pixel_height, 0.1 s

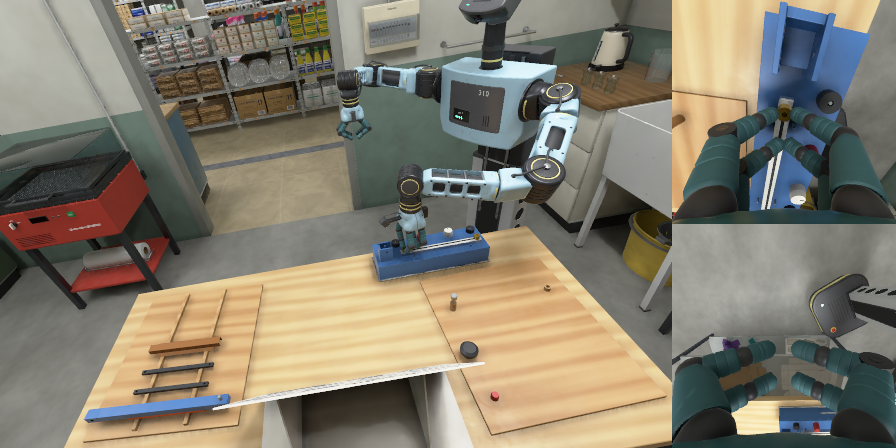R -2 536 1247, 0 100 0, 100 0 9, 13, tips 19 -15 109, 19 14 109, -19 15 109, -19 -15 109. L 126 677 762, 0 100 0, -27 0 96, 11, tips 19 14 130, 19 -13 130, -19 -7 128, -19 7 128. Base. Camera 770, -9 60 80, 99 14 0

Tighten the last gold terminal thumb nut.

R354139234500500500499t500501500i500500500m500499500r500500500 L410247093500583500489t500491497i500514494m500508496r500492497 B500500500
